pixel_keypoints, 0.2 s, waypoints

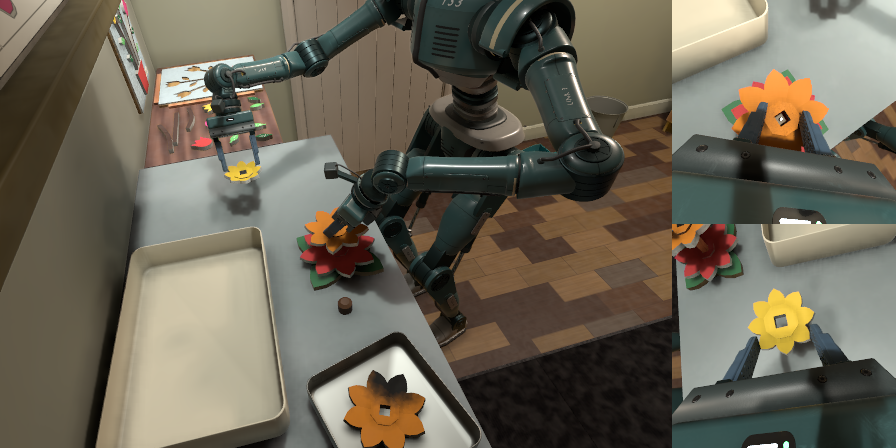R -239 -152 1045, 21 97 14, -96 23 -17, 70. L -1 0 888, -47 43 77, 47 -62 63, 46. Base. Camera 702, -5 -73 -68

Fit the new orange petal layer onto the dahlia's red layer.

R393337500421404499389414501 L528462502505488500492514505 B500500500
